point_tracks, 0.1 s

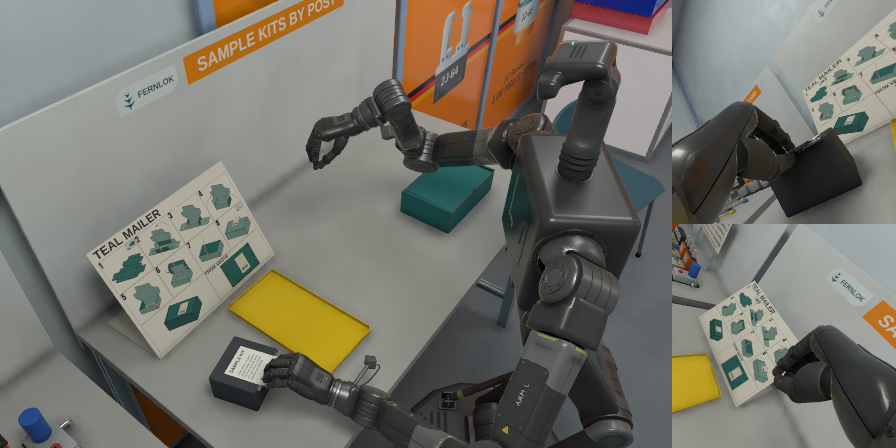R -39 -141 1339, -35 73 59, -93 -19 -32, 0, tips 15 43 124, 21 53 126, 4 50 125, -12 50 122, -28 53 109. L -132 313 1226, -83 16 54, 45 76 47, 0, tips 15 -41 124, 21 -53 125, 4 -53 126, -13 -52 122, -27 -50 110. Base. Camera 1125, -2 -75 -66
0: (336.2, 119.6, 1.268)
1: (322.2, 163.5, 1.343)
2: (314.2, 161.6, 1.336)
3: (0.015, 0.043, 0.124)
4: (0.021, 0.053, 0.126)
5: (0.004, 0.050, 0.125)
6: (-0.012, 0.050, 0.122)
7: (-0.028, 0.053, 0.109)
10: (318.6, 368.2, 1.161)
11: (275.3, 372.7, 1.230)
12: (270.6, 366.7, 1.221)
13: (0.015, -0.041, 0.124)
14: (0.021, -0.053, 0.125)
15: (0.004, -0.053, 0.126)
16: (-0.013, -0.052, 0.122)
17: (-0.027, -0.050, 0.110)
base: (0.000, 0.000, 0.000)

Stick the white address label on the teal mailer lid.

0: (336.0, 119.6, 1.268)
1: (322.2, 163.5, 1.343)
2: (314.1, 161.6, 1.336)
3: (0.015, 0.047, 0.122)
4: (0.022, 0.051, 0.125)
5: (0.004, 0.049, 0.125)
10: (318.4, 368.6, 1.162)
11: (275.4, 373.2, 1.232)
12: (270.6, 367.2, 1.222)
13: (0.016, -0.054, 0.119)
14: (0.021, -0.049, 0.123)
15: (0.005, -0.047, 0.124)
16: (-0.012, -0.048, 0.120)
